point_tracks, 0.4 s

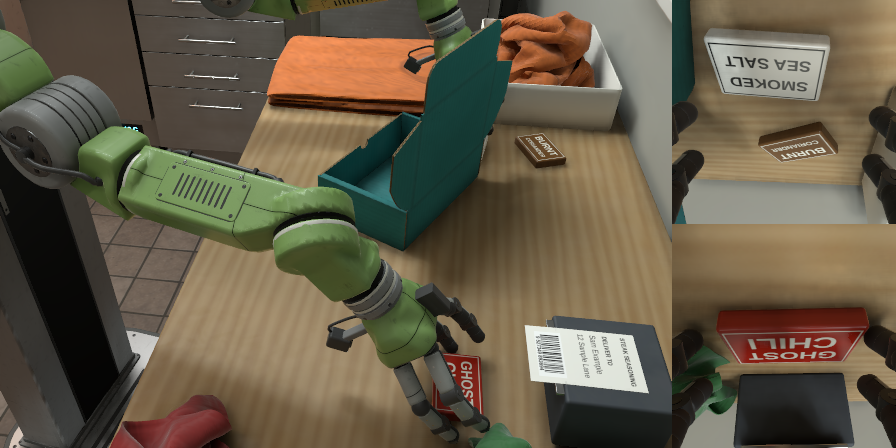R 140 172 723, 64 65 41, 13 -62 78, 103, tips 19 -60 147, 18 60 147, -18 60 146, -18 -59 146. L 248 -185 1106, 44 82 35, 34 -52 79, 111, tips 18 63 147, 18 -64 147, -18 -65 147, -18 65 147. Base. Camera 613, 0 -78 -63
0: (396.7, 314.2, 0.673)
1: (462.8, 427.0, 0.675)
2: (461.0, 336.8, 0.770)
3: (0.019, -0.060, 0.147)
4: (0.018, 0.060, 0.147)
5: (-0.018, 0.060, 0.146)
6: (-0.018, -0.059, 0.146)
10: (455.1, 48.0, 1.064)
11: (487.9, 99.0, 1.157)
12: (475.5, 128.9, 1.055)
13: (0.018, 0.063, 0.147)
14: (0.018, -0.064, 0.147)
15: (-0.018, -0.065, 0.147)
16: (-0.018, 0.065, 0.147)
base: (0.000, 0.000, 0.000)

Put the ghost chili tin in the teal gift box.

0: (393.2, 309.5, 0.676)
1: (459.4, 406.9, 0.691)
2: (458.4, 344.0, 0.759)
3: (0.019, -0.047, 0.147)
4: (0.018, 0.045, 0.147)
5: (-0.018, 0.046, 0.146)
6: (-0.018, -0.045, 0.146)
10: (441.8, 36.9, 1.058)
11: (474.4, 92.0, 1.141)
12: (463.6, 114.7, 1.061)
13: (0.018, 0.051, 0.147)
14: (0.018, -0.045, 0.147)
15: (-0.018, -0.045, 0.147)
16: (-0.018, 0.045, 0.147)
